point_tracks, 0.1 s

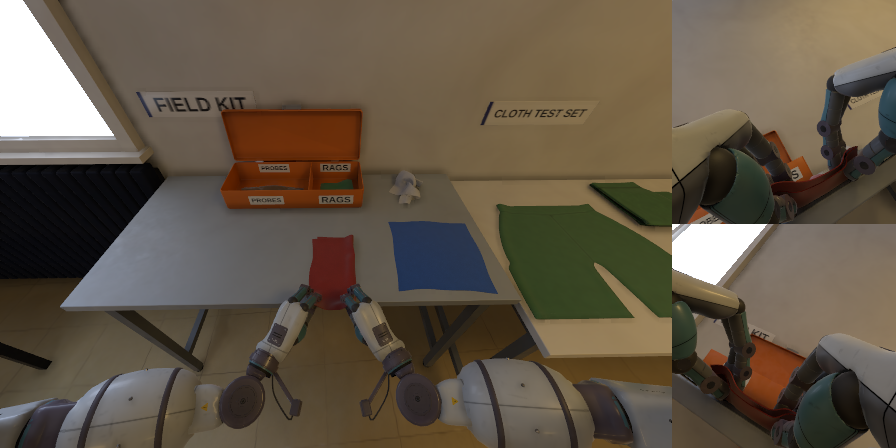R 33 211 646, -37 -12 92, -22 -95 -21, 0, tips 22 50 151, 29 69 154, 6 70 154. L -61 208 645, 36 -14 92, -19 96 22, 0, tips 22 -50 152, 31 -69 154, 6 -66 152. Base. Head 0 45. Camera 1448, 0 -71 -71
0: (370.1, 324.5, 0.535)
1: (348.1, 305.1, 0.648)
2: (346.5, 298.5, 0.643)
3: (0.022, 0.050, 0.151)
4: (0.029, 0.069, 0.154)
5: (0.006, 0.070, 0.154)
10: (288.1, 324.6, 0.534)
11: (311.7, 304.2, 0.647)
12: (312.9, 297.6, 0.643)
13: (0.022, -0.050, 0.152)
14: (0.031, -0.069, 0.154)
15: (0.006, -0.066, 0.152)
base: (0.000, 0.000, 0.000)
head: (0.001, 0.786)

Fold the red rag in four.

0: (371.1, 314.6, 0.531)
1: (348.5, 301.4, 0.643)
2: (346.9, 294.4, 0.641)
3: (0.024, 0.068, 0.144)
4: (0.029, 0.057, 0.149)
5: (0.006, 0.064, 0.151)
10: (287.5, 314.9, 0.530)
11: (311.5, 300.7, 0.643)
12: (312.9, 293.6, 0.641)
13: (0.024, -0.068, 0.145)
14: (0.030, -0.056, 0.148)
15: (0.006, -0.063, 0.151)
